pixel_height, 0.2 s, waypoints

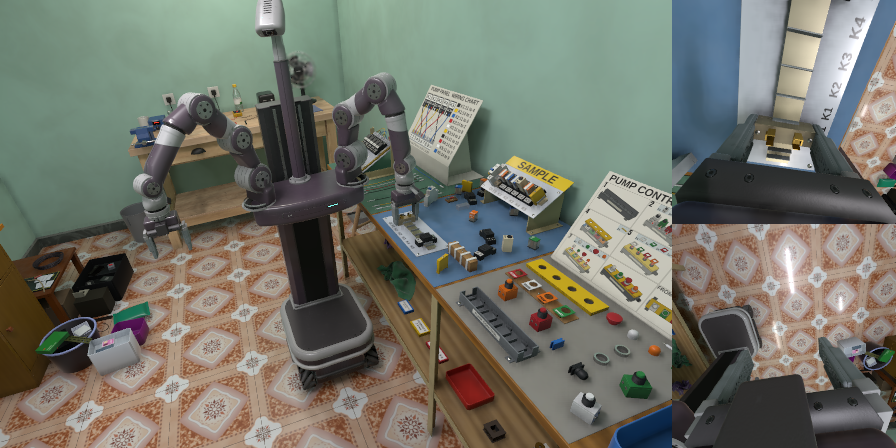R -590 636 1012, 0 100 0, -95 0 -32, 94. L 192 755 1277, 0 100 0, -95 0 -30, 71. Base. Camera 776, -5 51 86, 99 10 0

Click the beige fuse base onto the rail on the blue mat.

R172248141 L404217023500500500490 B500500500
